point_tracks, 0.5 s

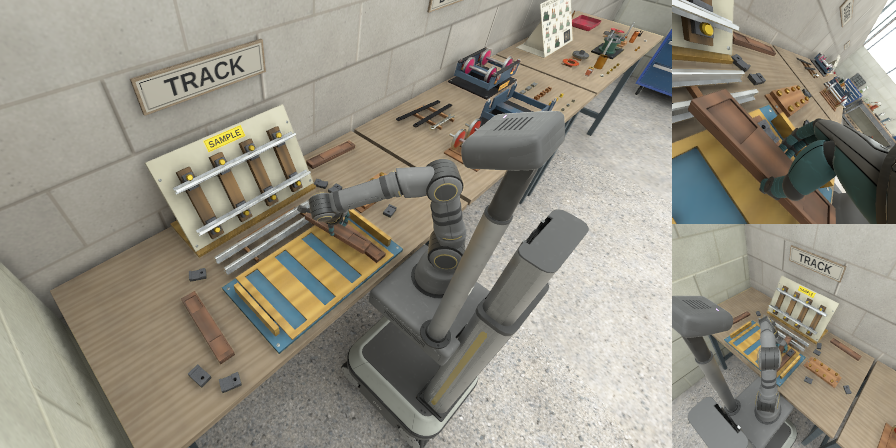R 4 12 1196, -5 67 74, 57 -59 57, 36, tips 13 13 105, 18 62 105, 4 62 106. Base. Camera 969, 4 -67 -74
0: (338.4, 200.0, 1.107)
1: (331.1, 232.1, 1.181)
2: (341.2, 221.6, 1.212)
3: (0.013, 0.013, 0.105)
4: (0.018, 0.062, 0.105)
5: (0.004, 0.062, 0.106)
base: (0.000, 0.000, 0.000)

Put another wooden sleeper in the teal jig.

0: (331.0, 223.1, 1.081)
1: (324.8, 252.5, 1.159)
2: (334.6, 245.5, 1.180)
3: (0.016, 0.042, 0.097)
4: (0.017, 0.043, 0.100)
5: (0.004, 0.051, 0.103)
